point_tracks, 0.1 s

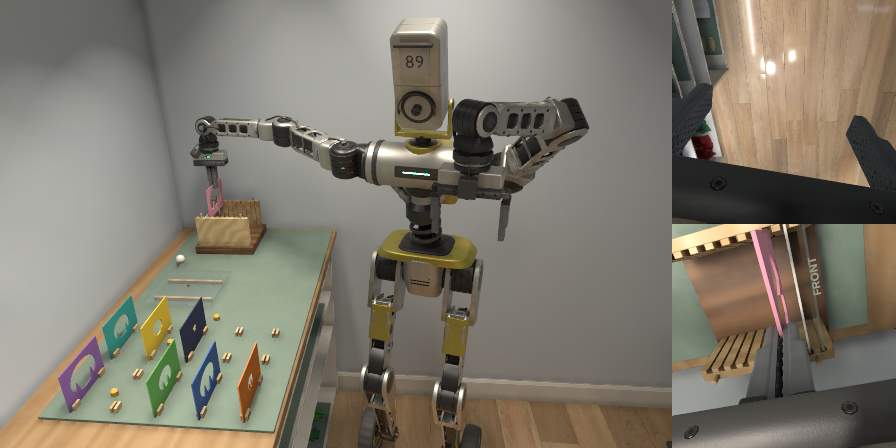R -432 -139 1883, 4 93 36, -99 -1 13, 2. L 246 10 994, 4 91 41, 93 12 -36, 110. Base. Camera 860, -4 -91 -41
0: (208.7, 150.4, 1.840)
1: (215.8, 183.8, 1.881)
2: (209.8, 183.8, 1.884)
10: (470.9, 167.2, 0.945)
11: (503.0, 232.8, 0.971)
12: (432.3, 224.2, 1.018)
base: (0.000, 0.000, 0.000)

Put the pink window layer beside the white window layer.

0: (208.6, 158.4, 1.843)
1: (215.9, 191.1, 1.888)
2: (210.5, 191.1, 1.891)
10: (470.7, 167.1, 0.945)
11: (502.9, 232.7, 0.971)
12: (432.2, 224.2, 1.018)
